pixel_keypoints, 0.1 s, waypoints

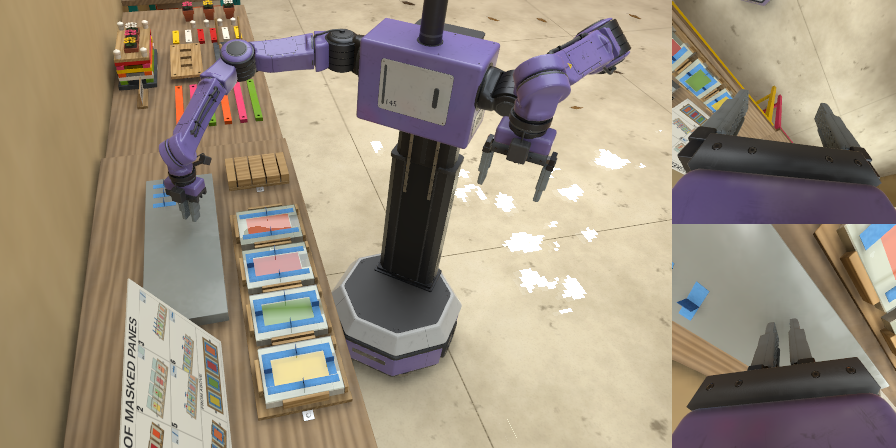R -399 -26 1501, -2 74 67, 94 24 -23, 18. L 326 -75 1021, -2 73 68, 89 33 -32, 94. Base. Camera 1054, 2 -73 -68

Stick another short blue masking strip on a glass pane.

R334419522335470518348471523 L688358500
